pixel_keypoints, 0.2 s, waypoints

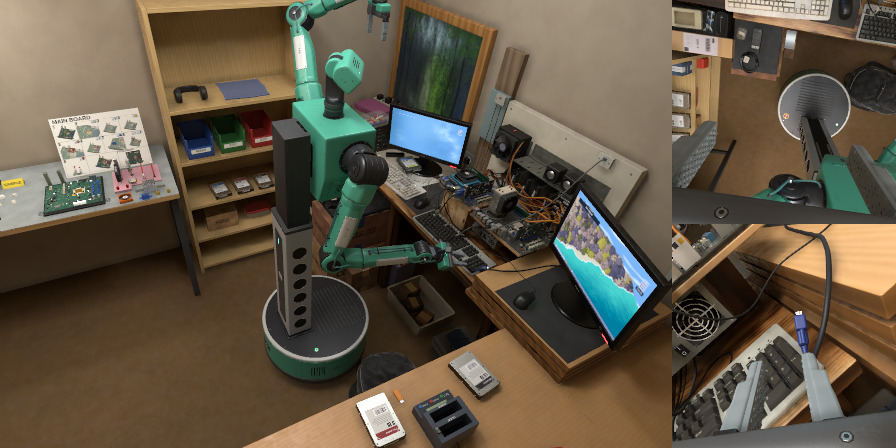R 541 153 1760, 91 18 37, 1 88 -47, 30. L 171 -809 1751, -5 77 63, 43 59 -68, 110. Base. Camera 2068, 5 -77 -64

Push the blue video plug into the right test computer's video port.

R601547505624545502626561502 L542168500 B500500500
